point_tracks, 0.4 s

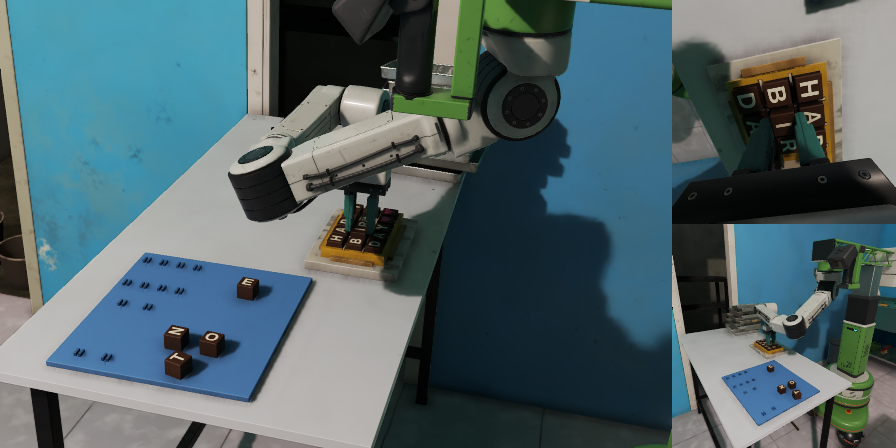R 45 0 1676, -4 90 43, -97 -14 22, 29. Base. Camera 811, 4 -89 -45
0: (362.7, 163.0, 1.624)
1: (372.3, 225.0, 1.670)
2: (346.6, 221.2, 1.681)
base: (0.000, 0.000, 0.000)

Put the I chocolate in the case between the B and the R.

0: (362.4, 164.9, 1.626)
1: (374.9, 227.3, 1.671)
2: (343.4, 222.6, 1.684)
